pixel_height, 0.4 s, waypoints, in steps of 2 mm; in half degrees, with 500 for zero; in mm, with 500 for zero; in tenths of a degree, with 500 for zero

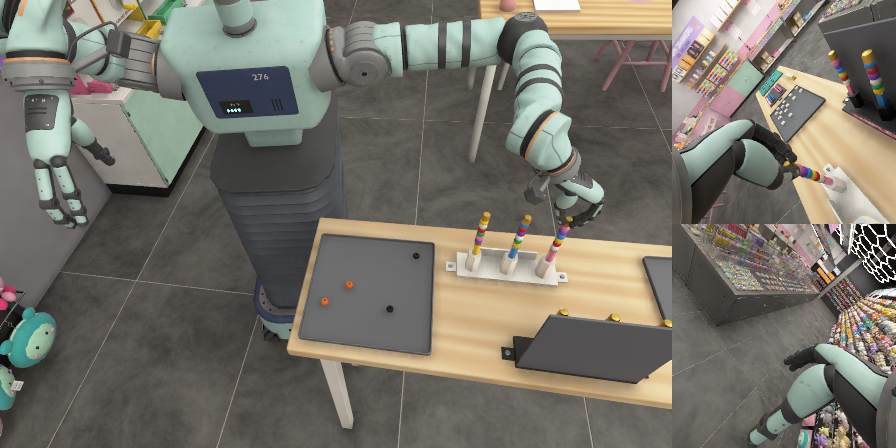R -324 341 348, 0 100 0, -3 0 -100, 81, tips 13 -10 103, 18 89 104, 3 90 105. L 352 603 458, 0 100 1, -99 0 17, 5, tips 14 -31 104, 20 -46 104, 5 -51 105. Base. Camera 1592, -7 78 62, 100 9 0

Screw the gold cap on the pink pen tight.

R093187625500500501500 L569218495500594501495t499489497i499504499m500508498 B500500500
